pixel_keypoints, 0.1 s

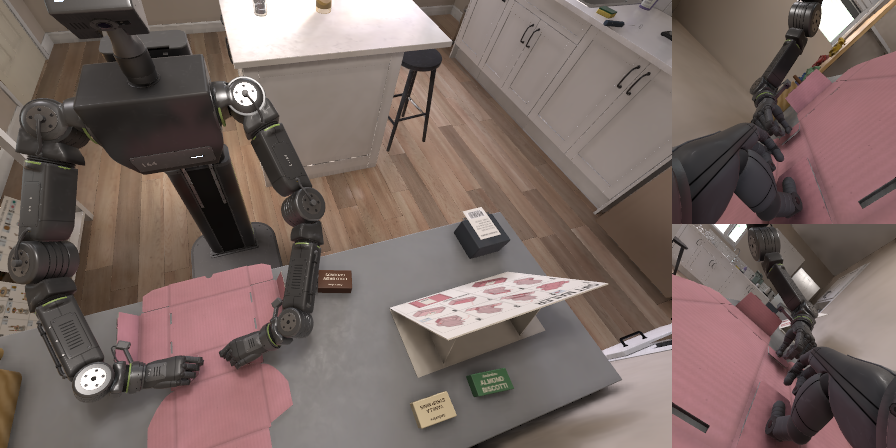R -356 360 758, 35 43 83, 91 -36 -20, 13, tips 14 22 90, 15 57 91, 5 37 62, -8 34 55, -18 33 50. L -259 337 780, -45 61 65, 81 -2 59, 13, tips 14 -22 90, 14 -57 91, 5 -36 62, -8 -34 55, -18 -33 49. Base. Camera 1689, 7 -55 -84

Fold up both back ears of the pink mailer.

R319708502353714502365707500t500496502i500501500m500500501r500500501l500500501 L412666501408689503393695498t500503502i499499500m500500501r500500501l500500500
